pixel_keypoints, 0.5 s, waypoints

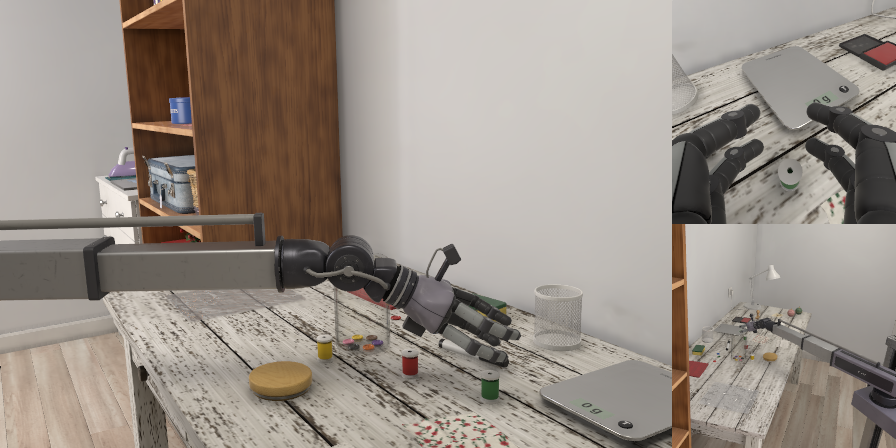R 241 165 968, 90 44 4, -6 20 -98, 40, tips 18 -28 147, 18 28 147, -18 28 147, -18 -28 147. Camera 458, -4 -98 -20

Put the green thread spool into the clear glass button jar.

R590623502658664502666686502i500501500m500501500r500499500
